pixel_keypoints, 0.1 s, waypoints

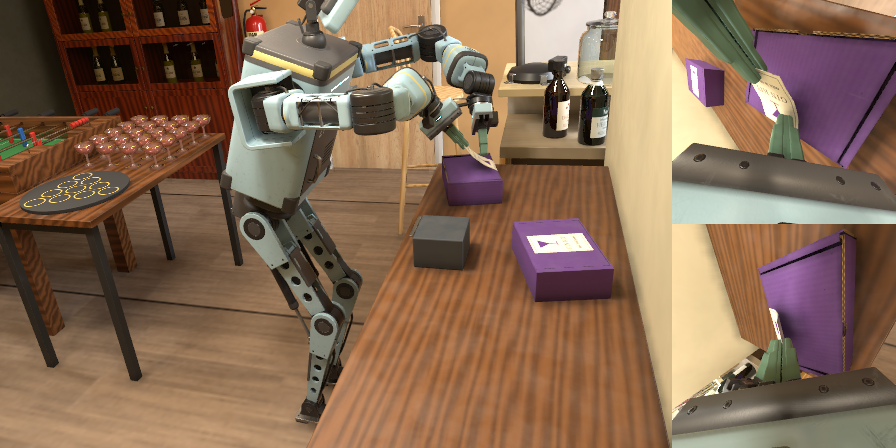R 349 -221 1637, 70 66 27, -71 61 36, 0. L 415 -204 1674, 1 97 -26, 12 25 96, 0. Base. Camera 675, -10 -90 -43

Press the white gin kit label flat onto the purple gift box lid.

R591347509622389508616395508 L643341498646401497647397497 B500500500
